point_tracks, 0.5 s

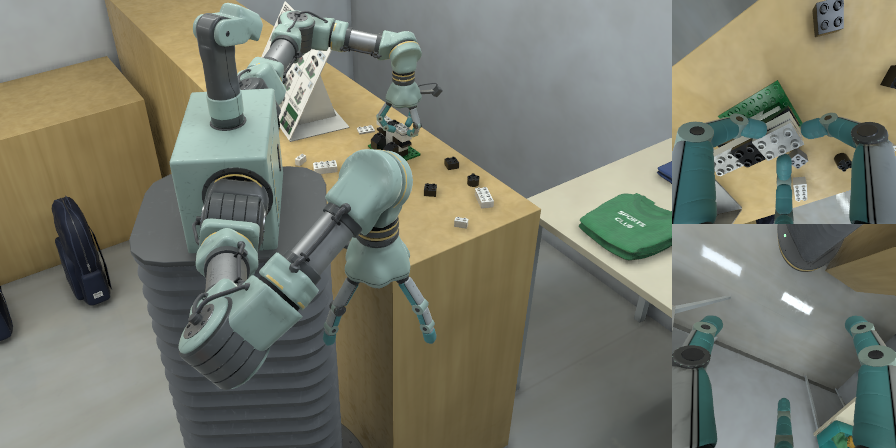R 63 134 1086, 5 80 60, 88 -32 36, 142, tips 0 -82 147, 71 41 147, -71 41 147. L 186 -255 2029, 5 81 59, 52 48 -71, 42, tips 0 29 133, 25 -14 133, -25 -14 132. Base. Camera 2048, -5 -80 -59
0: (376.3, 250.8, 1.014)
1: (329.3, 335.1, 1.057)
2: (423.8, 294.7, 1.115)
3: (0.000, -0.082, 0.147)
4: (0.071, 0.041, 0.147)
5: (-0.071, 0.041, 0.147)
10: (402.6, 90.4, 1.959)
11: (409.2, 134.8, 2.007)
12: (396.1, 126.0, 2.051)
13: (0.000, 0.029, 0.133)
14: (0.025, -0.014, 0.133)
15: (-0.025, -0.014, 0.132)
base: (0.000, 0.000, 0.000)

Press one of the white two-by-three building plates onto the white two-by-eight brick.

0: (376.4, 250.7, 1.014)
1: (329.3, 335.0, 1.057)
2: (423.8, 294.6, 1.115)
10: (402.8, 84.3, 1.948)
11: (409.4, 129.0, 1.996)
12: (396.3, 120.3, 2.040)
